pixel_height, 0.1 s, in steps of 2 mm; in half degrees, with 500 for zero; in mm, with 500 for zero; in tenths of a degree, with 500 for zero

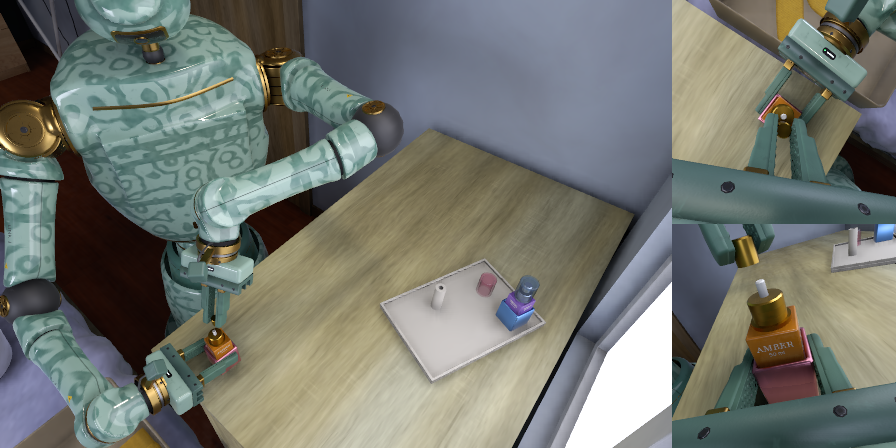R -214 744 403, 70 21 68, 70 0 -72, 46. L -211 648 413, -15 91 -40, -93 1 35, 14. Base. Camera 1542, 0 71 70, 100 0 0

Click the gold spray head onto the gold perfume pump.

R222349399500500500492 L212319446500500500487 B500500500
